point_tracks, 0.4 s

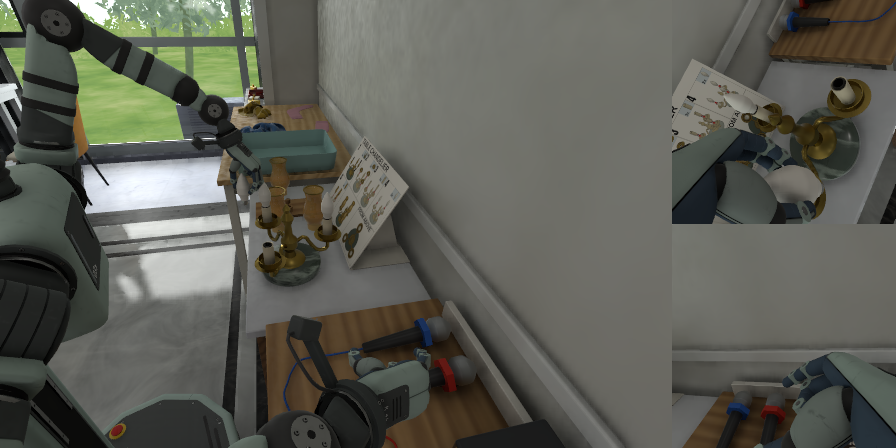R 65 164 407, -1 2 100, 100 0 1, 47, tips 12 -1 104, 12 79 105, 5 37 62, -9 34 55. L -245 -98 862, -26 79 56, -96 -27 -7, 29, tips 13 -18 104, 20 -60 105, 5 -59 105, -8 -36 47. Base. Camera 648, 1 -83 -55
0: (410.0, 404.9, 0.287)
1: (360.2, 353.3, 0.407)
2: (413.2, 353.0, 0.407)
3: (0.012, -0.001, 0.104)
4: (0.012, 0.079, 0.105)
5: (0.005, 0.037, 0.062)
6: (-0.009, 0.034, 0.055)
10: (248.1, 144.7, 0.795)
11: (234.0, 183.6, 0.860)
12: (251.9, 188.7, 0.863)
13: (0.013, -0.018, 0.104)
14: (0.020, -0.060, 0.105)
15: (0.005, -0.059, 0.105)
16: (-0.008, -0.036, 0.047)
base: (0.000, 0.000, 0.000)

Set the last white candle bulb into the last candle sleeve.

0: (410.2, 405.1, 0.287)
1: (360.4, 353.5, 0.406)
2: (413.2, 353.2, 0.407)
3: (0.012, -0.002, 0.104)
4: (0.012, 0.080, 0.105)
10: (267.3, 160.6, 0.736)
11: (253.6, 202.0, 0.801)
12: (266.9, 205.8, 0.803)
13: (0.014, -0.031, 0.102)
14: (0.019, -0.052, 0.104)
15: (0.005, -0.052, 0.103)
16: (-0.008, -0.035, 0.047)
